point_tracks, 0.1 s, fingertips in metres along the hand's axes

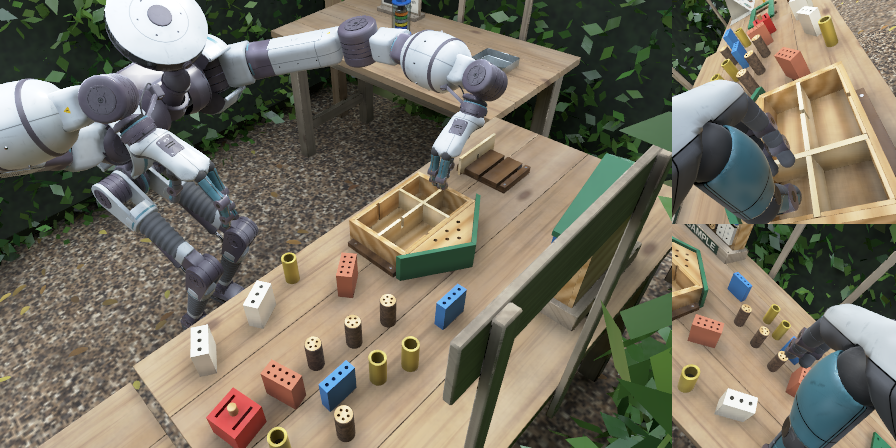R -265 -37 1001, 7 73 68, 87 28 -40, 119, tips 21 -14 152, 30 130 154, 6 130 155. L 272 -121 1298, 0 73 69, 55 -57 60, 20, tips 22 -38 153, 30 -78 155, 6 -78 154. Camera 940, -7 -73 -68
0: (183.2, 153.9, 0.920)
1: (173.9, 194.9, 1.029)
2: (227.8, 213.9, 0.973)
3 thumb: (0.021, -0.014, 0.152)
4 index: (0.030, 0.130, 0.154)
5 middle: (0.006, 0.130, 0.155)
10: (448.7, 136.0, 1.216)
11: (445.0, 171.7, 1.310)
12: (438.3, 179.8, 1.286)
13 thumb: (0.022, -0.038, 0.153)
14 index: (0.030, -0.078, 0.155)
15 middle: (0.006, -0.078, 0.154)

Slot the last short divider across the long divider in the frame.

0: (183.0, 154.5, 0.920)
1: (173.5, 195.4, 1.030)
2: (227.4, 214.6, 0.974)
10: (453.4, 129.4, 1.239)
11: (448.7, 165.1, 1.333)
12: (444.8, 173.6, 1.306)
